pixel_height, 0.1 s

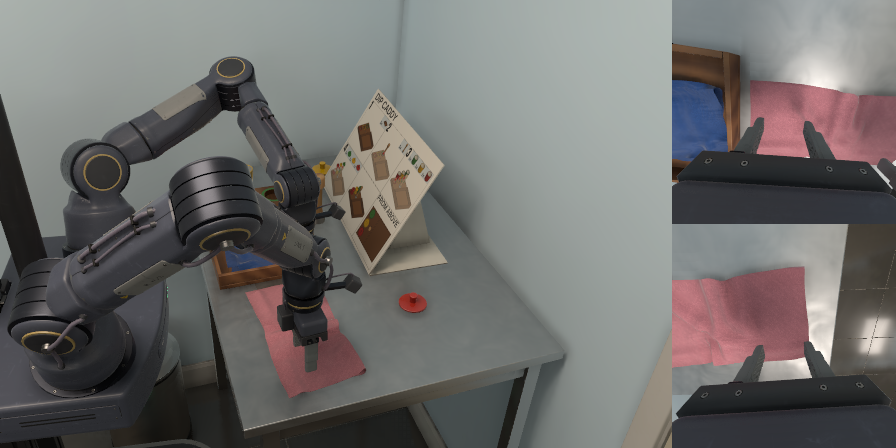R -40 843 830, 0 100 0, 36 0 -93, 56. L -61 843 1039, 0 100 0, 36 0 -93, 56. Base. Camera 900, 1 56 83, 100 -2 0

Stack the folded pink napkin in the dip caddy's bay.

R295340072500500500500 L315274072500500500500 B500500500
